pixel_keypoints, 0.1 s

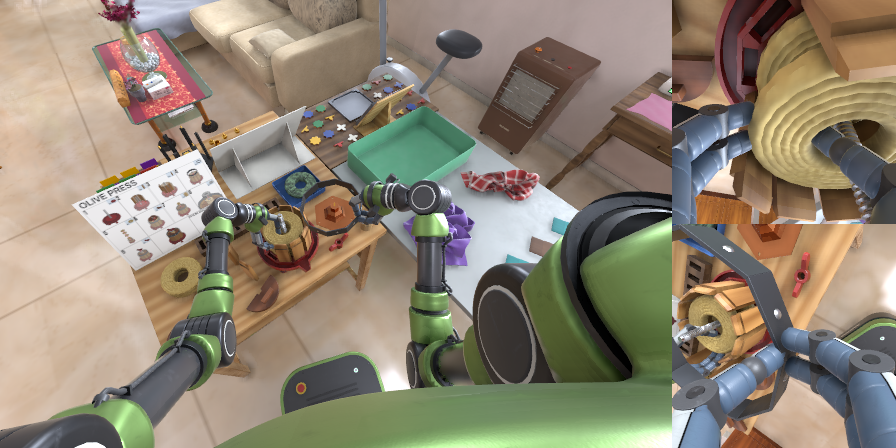R 69 -28 779, -31 28 91, 85 52 13, 0, tips 0 -7 145, 12 7 146, -12 7 146. L -217 48 960, 30 57 76, 50 -77 39, 37, tips 0 27 144, 12 -27 146, -12 -28 146. Base. Camera 1757, 0 -51 -86

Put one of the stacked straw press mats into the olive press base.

R543461499520481498526487499t500523486i500483491m500483491 L421496530442518524435533531t500477492i500518495m500521494 B500500500
